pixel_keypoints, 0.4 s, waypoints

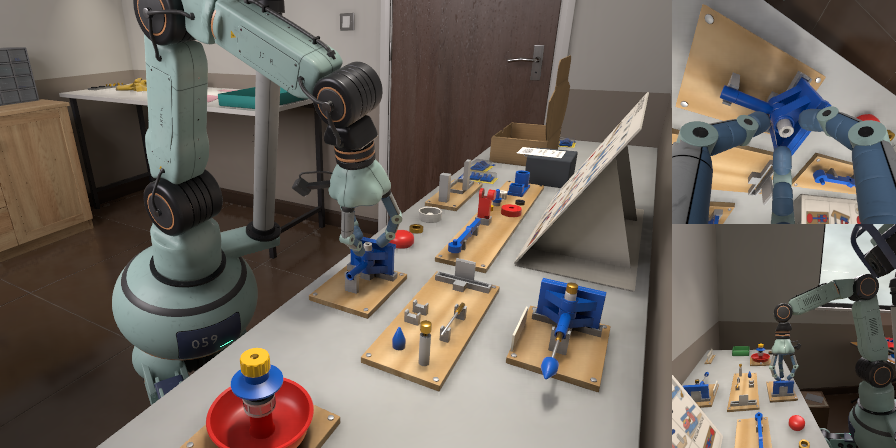R 50 27 813, 14 82 56, 51 -54 67, 32, tips 0 -23 146, 22 11 146, -22 11 146. Base. Camera 1202, -2 -92 -39

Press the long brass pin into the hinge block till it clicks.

R531418443528535439544507447t500500500i499501501m502501501 B500500500
